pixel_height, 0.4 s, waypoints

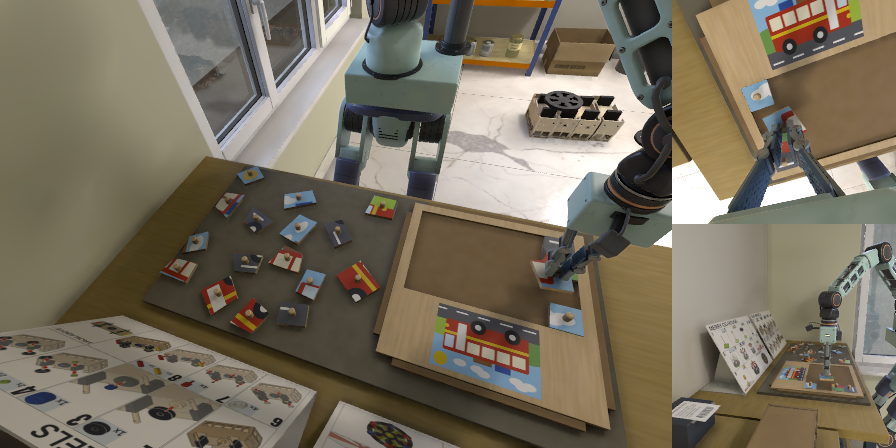R 347 491 271, 0 100 1, -92 -1 40, 10. Base. Camera 576, -6 78 62, 100 7 0

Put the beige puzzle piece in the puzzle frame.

R572278065499510499490
